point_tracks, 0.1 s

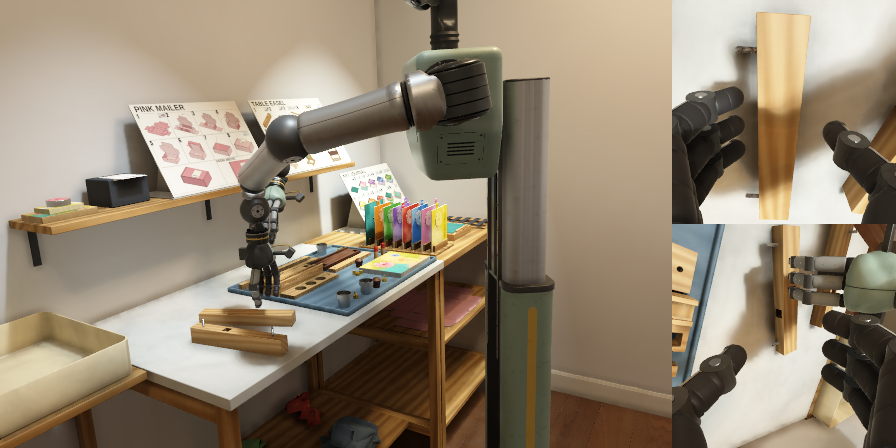R -196 24 1583, -6 87 -48, -10 -49 -87, 57, tips 0 -38 145, 23 36 147, 0 37 147, -23 37 147. L -193 190 1431, 6 98 20, -20 21 -96, 59, tips 0 39 145, 23 -38 146, 0 -38 146, -23 -38 146. Base. Camera 560, -6 -98 -21
0: (272.7, 196.5, 1.641)
1: (270.8, 237.4, 1.617)
2: (265.2, 224.9, 1.550)
3: (0.000, -0.038, 0.145)
4: (0.023, 0.036, 0.147)
5: (0.000, 0.037, 0.147)
6: (-0.023, 0.037, 0.147)
10: (257.9, 251.1, 1.406)
11: (257.0, 300.1, 1.393)
12: (266.9, 289.9, 1.468)
13: (0.000, 0.039, 0.145)
14: (0.023, -0.038, 0.146)
15: (0.000, -0.038, 0.146)
16: (-0.023, -0.038, 0.146)
base: (0.000, 0.000, 0.000)

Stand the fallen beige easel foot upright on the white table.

0: (272.5, 196.5, 1.639)
1: (270.6, 237.4, 1.615)
2: (265.0, 224.9, 1.548)
4: (0.023, 0.037, 0.147)
5: (0.000, 0.036, 0.146)
10: (258.4, 256.2, 1.414)
11: (257.3, 305.0, 1.400)
12: (266.9, 294.5, 1.477)
